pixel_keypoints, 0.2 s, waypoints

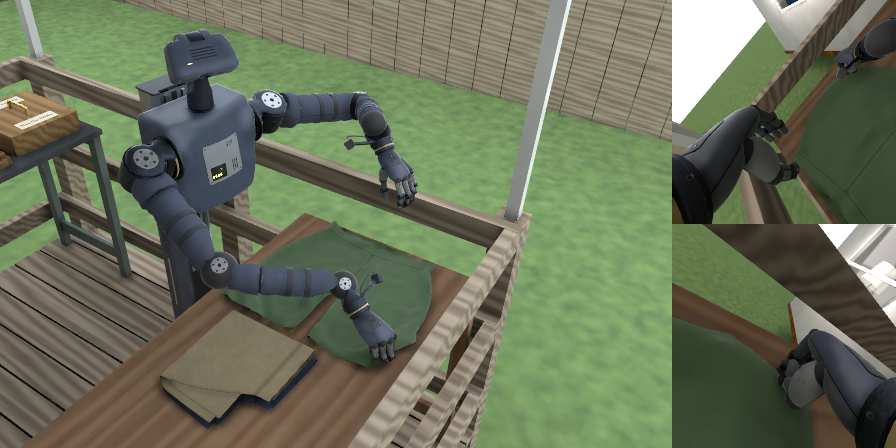R 130 345 1586, 16 89 42, 66 22 -72, 0, tips 21 44 80, 17 46 124, 6 44 75, -10 40 66, -22 38 60. L 162 -68 1759, 3 85 53, -59 -41 70, 50, tips 15 -14 124, 21 -79 125, 4 -80 126, -12 -80 122, -27 -81 109. Base. Camera 1224, 2 -81 -59

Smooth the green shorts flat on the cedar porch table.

R544645496547700496553705496t500500500i499501501m500500500r500500500l500500500 L556406500547455502565471498t500500500i500501500m500501500r500500500 B500500500
